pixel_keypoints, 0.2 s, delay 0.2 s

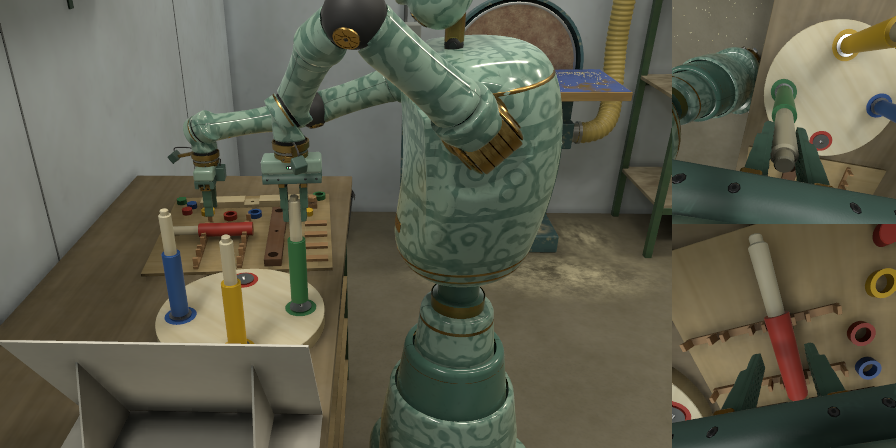R -322 -43 1594, 1 90 44, -1 -44 90, 47. L -80 -19 1211, 3 90 44, -100 3 1, 23. Base. Camera 769, -2 -89 -45

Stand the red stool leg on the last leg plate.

R370408500373482500377466500 L456399504453485504464484504 B500500500
